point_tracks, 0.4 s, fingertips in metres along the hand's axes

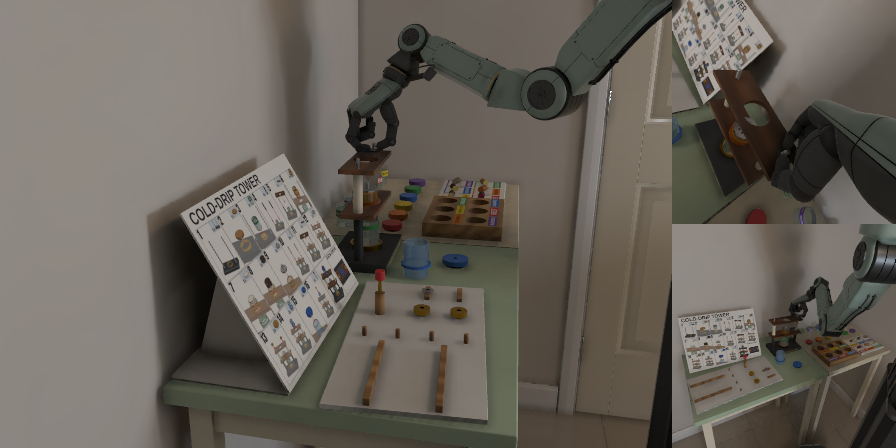R 83 -164 1533, 6 94 32, -96 15 -23, 5, tips 22 38 129, 24 71 130, 8 53 82, -13 50 73. Base. Camera 529, -1 -95 -30
0: (368.9, 98.5, 1.495)
1: (376.7, 150.6, 1.536)
2: (366.2, 151.9, 1.531)
3 thumb: (0.022, 0.038, 0.129)
4 index: (0.024, 0.071, 0.130)
5 middle: (0.008, 0.053, 0.082)
6 ring: (-0.013, 0.050, 0.073)
base: (0.000, 0.000, 0.000)

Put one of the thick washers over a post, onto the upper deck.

0: (368.8, 98.6, 1.495)
1: (376.9, 150.6, 1.537)
2: (365.8, 152.0, 1.530)
3 thumb: (0.022, 0.037, 0.129)
4 index: (0.024, 0.072, 0.130)
5 middle: (0.008, 0.053, 0.081)
